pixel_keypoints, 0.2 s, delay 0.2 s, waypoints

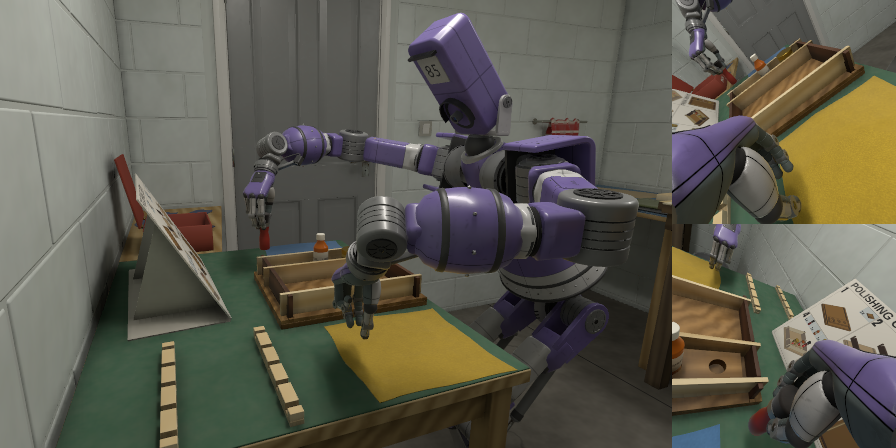R -194 -3 1108, 0 97 24, -28 23 -93, 21, tips 16 26 124, 24 63 125, 6 62 125, -10 41 57. L 41 172 712, 0 97 23, 33 22 -92, 28, tips 15 -25 124, 23 -68 126, 6 -68 125, -10 -40 66. Base. Camera 395, 1 -97 -23

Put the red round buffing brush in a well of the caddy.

R446418432451489427444492441t502523493i498488496m499489496r500501499 L524549500529659497516638503t500501500i500500500m500500500r500501500 B501500500
